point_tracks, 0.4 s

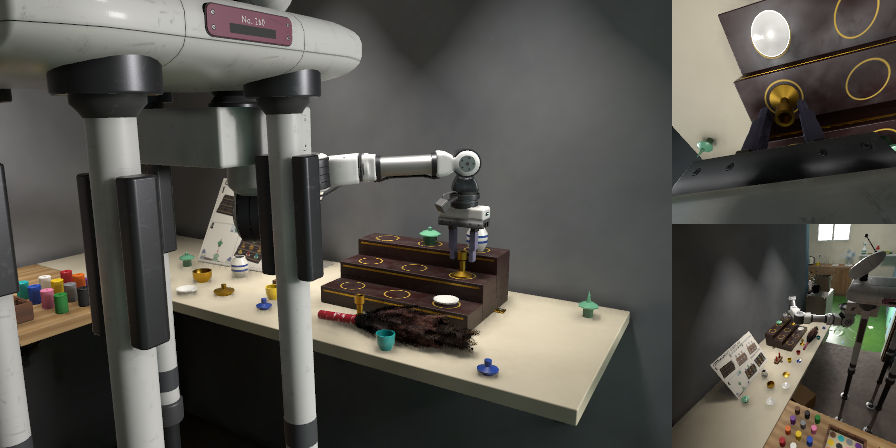R 305 75 1350, 2 98 20, -82 -10 57, 37. Base. Camera 485, -2 -98 -20
0: (463.3, 205.0, 1.326)
1: (473.1, 255.8, 1.334)
2: (450.8, 252.6, 1.366)
base: (0.000, 0.000, 0.000)

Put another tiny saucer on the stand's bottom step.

0: (462.7, 194.4, 1.316)
1: (472.6, 245.6, 1.324)
2: (450.1, 242.6, 1.357)
